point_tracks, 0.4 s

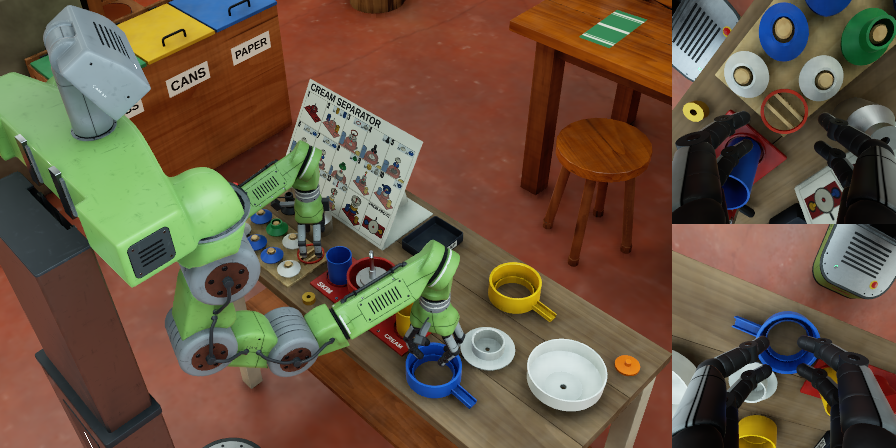R 202 261 1639, 7 73 68, -90 -24 35, 30, tips 19 -23 146, 18 23 147, -18 23 147, -18 -23 146. L -57 41 1984, 7 74 67, 6 -68 73, 74, tips 19 45 146, 18 -45 146, -18 -45 146, -18 45 146. Base. Camera 2174, -7 -73 -68
0: (433.5, 311.1, 1.558)
1: (444.4, 353.1, 1.630)
2: (421.3, 345.8, 1.648)
3: (0.019, -0.023, 0.146)
4: (0.018, 0.023, 0.147)
5: (-0.018, 0.023, 0.147)
6: (-0.018, -0.023, 0.146)
10: (307.8, 203.2, 1.903)
11: (313.7, 226.5, 2.019)
12: (310.7, 252.7, 1.949)
13: (0.019, 0.045, 0.146)
14: (0.018, -0.045, 0.146)
15: (-0.018, -0.045, 0.146)
16: (-0.018, 0.045, 0.146)
base: (0.000, 0.000, 0.000)

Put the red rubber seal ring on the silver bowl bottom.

0: (433.4, 311.2, 1.558)
1: (444.1, 353.1, 1.630)
2: (421.3, 345.9, 1.648)
5: (-0.018, 0.022, 0.146)
10: (307.7, 205.3, 1.909)
11: (313.6, 228.5, 2.024)
12: (310.8, 254.8, 1.954)
13: (0.019, 0.046, 0.146)
14: (0.018, -0.046, 0.146)
15: (-0.018, -0.046, 0.146)
16: (-0.018, 0.046, 0.146)
